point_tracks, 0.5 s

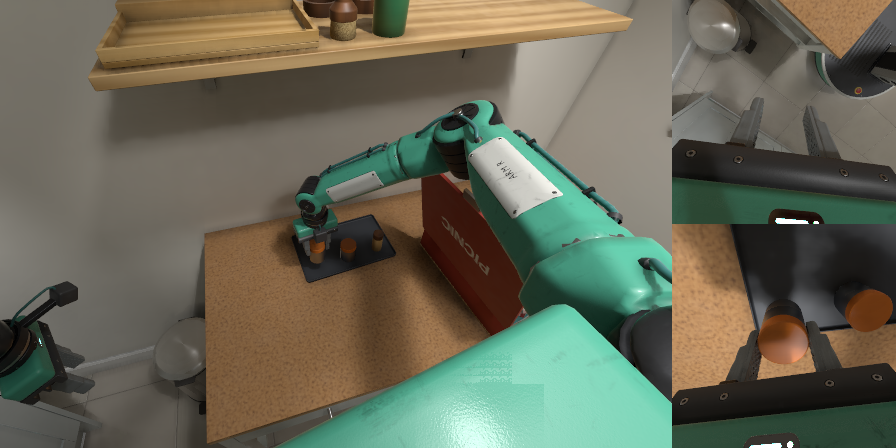R -55 68 905, 0 66 75, 92 -30 26, 47. L -422 244 514, 9 60 79, 70 53 -48, 44. Base. Head -24 48. Camera 821, 0 -67 -75
0: (314.1, 218.8, 0.815)
1: (305.1, 250.4, 0.896)
2: (326.9, 243.0, 0.914)
10: (11.3, 351.9, 0.419)
11: (83.7, 387.2, 0.499)
12: (71.8, 357.7, 0.530)
base: (0.000, 0.000, 0.000)
head: (-0.418, 0.839)

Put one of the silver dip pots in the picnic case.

0: (329.3, 177.7, 0.779)
1: (320.2, 214.1, 0.861)
2: (339.3, 208.1, 0.876)
10: (11.6, 352.0, 0.419)
11: (83.9, 387.3, 0.499)
12: (72.0, 357.8, 0.530)
head: (-0.417, 0.841)
